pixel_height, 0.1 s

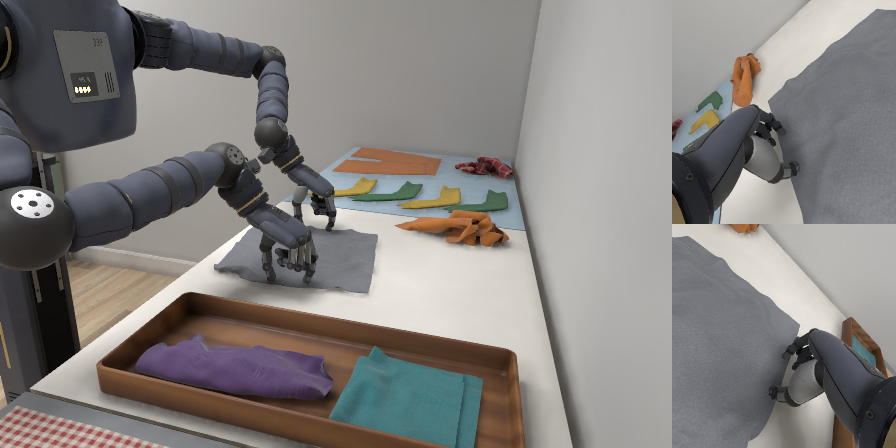R -69 384 787, 1 100 1, 99 -1 -13, 30, tips 15 16 125, 15 78 125, 6 43 74, -10 40 66, -21 39 59. L -34 384 1047, 0 100 0, -99 0 16, 30, tips 15 -15 124, 15 -78 125, 7 -43 74, -10 -40 66, -22 -39 59. Base. Camera 401, 1 34 94, 100 -4 0

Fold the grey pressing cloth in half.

R288276013500500500501t500500500i500500500m500500500r500500500l500500500 L314225013500500500499t500500500i500500500m500500500r500500500l500500500 B500500500
